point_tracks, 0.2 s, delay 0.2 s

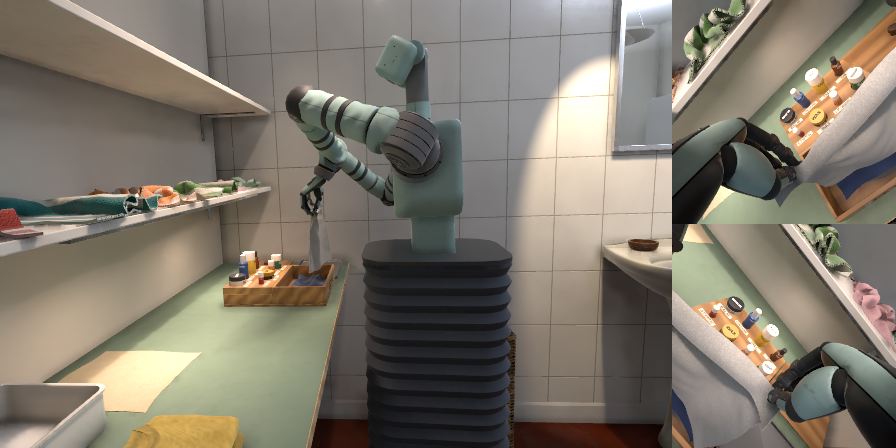R -73 -72 1530, 12 98 14, -99 12 0, 0, tips 16 39 102, 18 49 106, 4 43 103. L -70 -39 1345, 19 97 13, 98 -19 -2, 0, tips 12 -41 101, 20 -47 105, 2 -48 105. Base. Camera 438, -4 -99 -14
0: (310.9, 171.0, 1.513)
1: (317.8, 203.2, 1.530)
2: (312.5, 203.9, 1.530)
3: (0.016, 0.039, 0.102)
4: (0.018, 0.049, 0.106)
5: (0.004, 0.043, 0.103)
10: (306.1, 174.5, 1.329)
11: (316.5, 210.5, 1.345)
12: (310.5, 211.7, 1.345)
13: (0.012, -0.041, 0.101)
14: (0.020, -0.047, 0.105)
15: (0.002, -0.048, 0.105)
base: (0.000, 0.000, 0.000)

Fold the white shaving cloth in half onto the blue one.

0: (309.6, 172.6, 1.514)
1: (316.2, 204.8, 1.532)
2: (310.9, 205.5, 1.530)
3: (0.017, 0.063, 0.088)
4: (0.016, 0.026, 0.094)
5: (0.004, 0.037, 0.100)
10: (307.3, 177.8, 1.329)
11: (319.0, 213.2, 1.347)
12: (313.0, 214.7, 1.346)
13: (0.016, -0.062, 0.089)
14: (0.016, -0.029, 0.095)
15: (0.004, -0.037, 0.099)
